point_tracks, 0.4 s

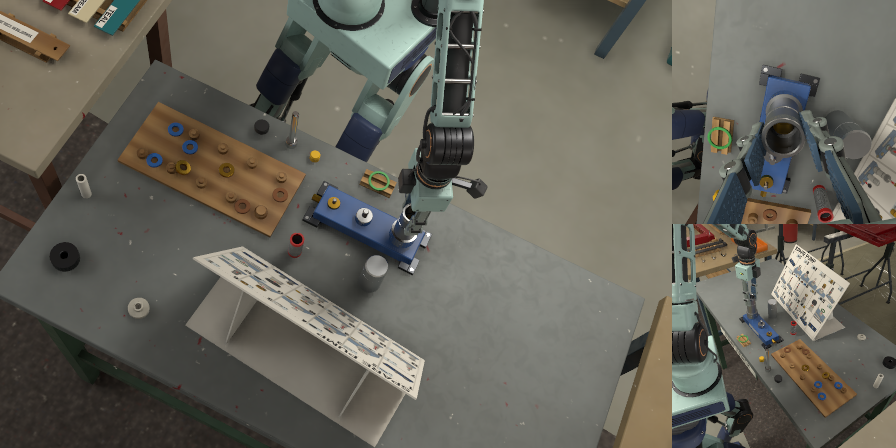R 143 -16 1518, -12 39 91, 4 92 -39, 40. Base. Camera 1495, 12 -40 -91
0: (425.0, 187.2, 1.409)
1: (409.8, 200.1, 1.530)
2: (412.1, 229.3, 1.507)
base: (0.000, 0.000, 0.000)

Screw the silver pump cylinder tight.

0: (424.7, 187.3, 1.410)
1: (417.7, 204.3, 1.530)
2: (404.3, 224.7, 1.510)
